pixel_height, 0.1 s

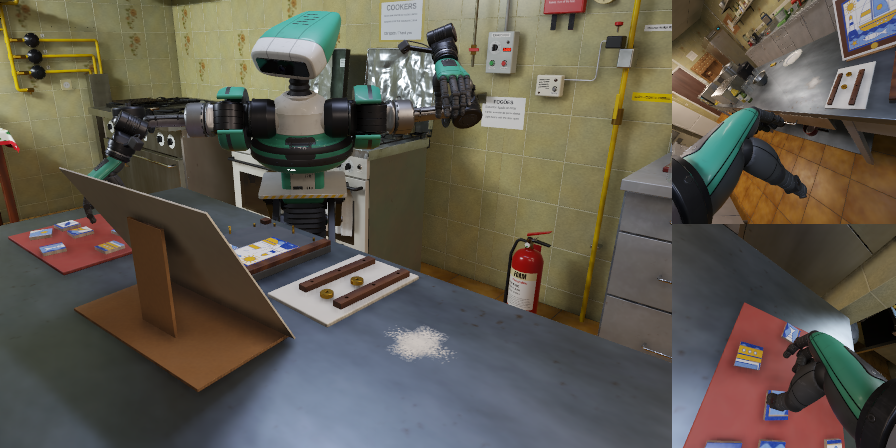R -561 386 1175, 9 99 5, -83 10 -55, 43, tips 15 7 125, 15 86 126, 7 44 74, -10 40 66, -21 39 60. L 263 161 1256, 1 99 -16, -3 16 99, 96, tips 15 12 123, 21 -106 124, 4 -106 125, -13 -107 122, -28 -104 102. Base. Camera 468, 0 34 94, 100 1 0

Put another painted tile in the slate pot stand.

R085211081498505505501t500500500i500500500m500500500r500500500l501500499 L443112307 B500500500
